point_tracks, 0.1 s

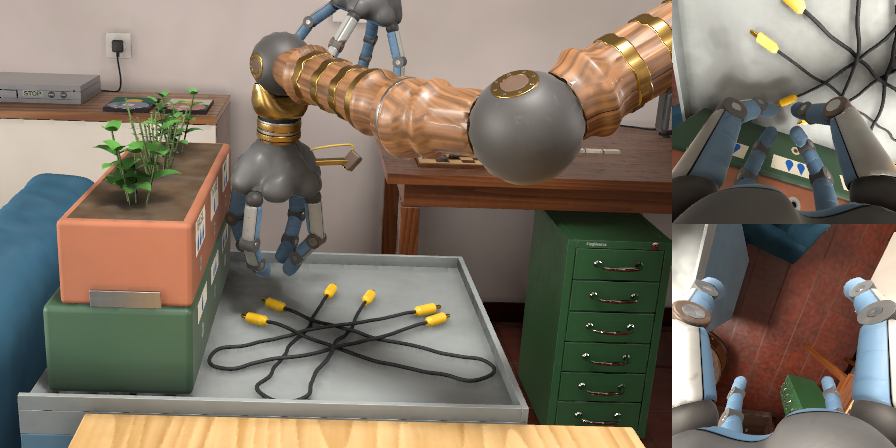R 13 -281 1654, -34 86 37, 35 -24 90, 195, tips 0 -110 179, 109 0 179, 0 109 179, -109 0 179. L -90 49 1280, -7 91 40, 89 24 -39, 35, tips 0 27 179, 26 0 178, 0 -28 179, -26 0 178. Camera 510, 3 -95 -30
0: (365.4, 8.7, 1.610)
1: (320.9, 76.3, 1.556)
2: (361.3, 65.6, 1.751)
3: (0.000, -0.110, 0.179)
4: (0.109, 0.000, 0.179)
5: (0.000, 0.109, 0.179)
6: (-0.109, 0.000, 0.179)
10: (275.6, 178.9, 1.232)
11: (288.8, 262.3, 1.269)
12: (255.6, 252.5, 1.291)
13: (0.000, 0.027, 0.179)
14: (0.026, 0.000, 0.178)
15: (0.000, -0.028, 0.179)
16: (-0.026, 0.000, 0.178)

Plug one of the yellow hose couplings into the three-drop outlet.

0: (365.4, 8.7, 1.610)
1: (320.9, 76.2, 1.557)
2: (361.3, 65.6, 1.751)
10: (277.7, 178.1, 1.235)
11: (291.3, 261.6, 1.270)
12: (258.2, 252.3, 1.292)
14: (0.027, 0.000, 0.179)
15: (0.000, -0.027, 0.178)
16: (-0.027, 0.000, 0.179)
